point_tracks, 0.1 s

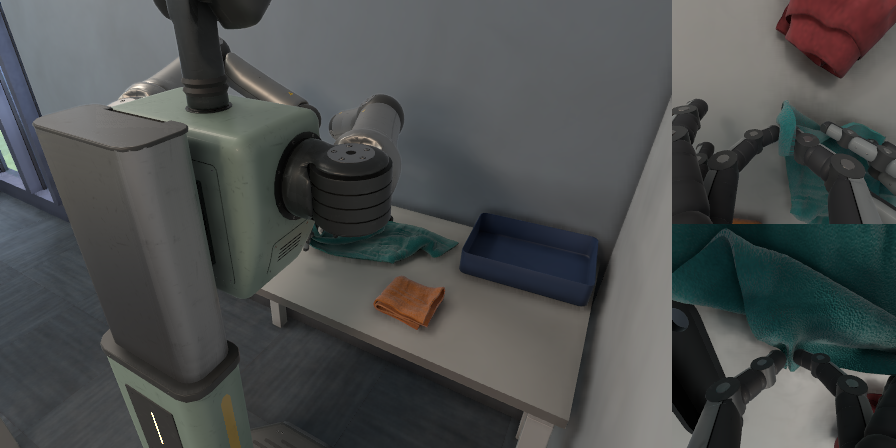R 41 -4 1349, -3 88 47, -59 36 -72, 5, tips 0 -7 146, 23 102 129, 0 16 148, -23 102 130. L -64 16 1229, 2 85 52, 45 -47 76, 1, tips 0 9 145, 23 -77 145, 0 -10 148, -23 -78 145. Base. Camera 726, -1 -85 -52
0: (350.3, 185.4, 1.293)
1: (350.9, 220.3, 1.358)
2: (346.2, 223.3, 1.340)
3: (0.000, -0.007, 0.146)
4: (0.023, 0.102, 0.129)
5: (0.000, 0.016, 0.148)
6: (-0.023, 0.102, 0.130)
10: (309.8, 190.0, 1.166)
11: (313.8, 226.9, 1.237)
12: (310.1, 230.5, 1.221)
13: (0.000, 0.009, 0.145)
14: (0.023, -0.077, 0.145)
15: (0.000, -0.010, 0.148)
16: (-0.023, -0.078, 0.145)
base: (0.000, 0.000, 0.000)

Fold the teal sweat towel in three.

0: (356.4, 178.1, 1.258)
1: (357.1, 213.6, 1.325)
2: (353.3, 216.3, 1.311)
3: (0.000, -0.003, 0.144)
4: (0.023, 0.102, 0.130)
5: (0.000, 0.007, 0.145)
6: (-0.023, 0.103, 0.129)
10: (314.0, 179.9, 1.163)
11: (318.5, 216.9, 1.235)
12: (314.9, 220.4, 1.220)
13: (0.000, -0.008, 0.137)
15: (0.000, 0.017, 0.133)
